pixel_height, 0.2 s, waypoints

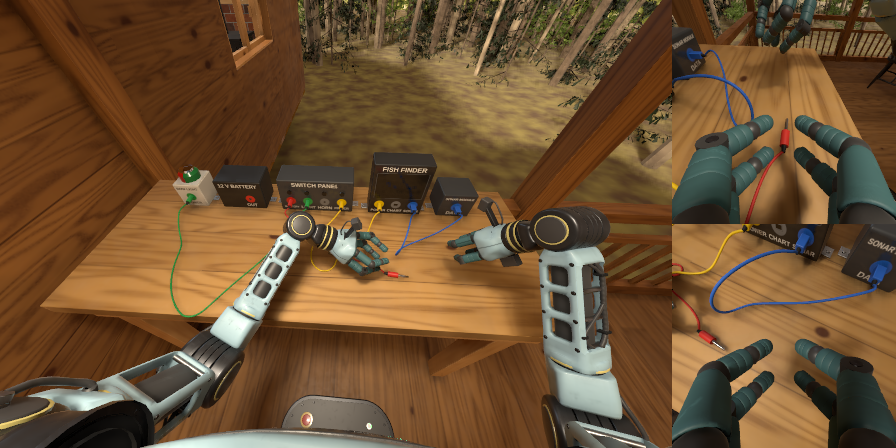R 310 452 326, -20 86 46, 92 0 40, 20, tips 19 -18 131, 19 18 131, -19 18 131, -19 -18 131. L 110 487 320, 89 44 -9, -8 -3 -100, 20, tips 19 18 131, 19 -18 131, -19 -18 131, -19 18 131. Base. Camera 566, 0 74 67, 100 0 0

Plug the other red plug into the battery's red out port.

R461247114500500500501i500500500m500501500r500500500 L382260069503511494499i500500500m500500500r500500500 B500500500
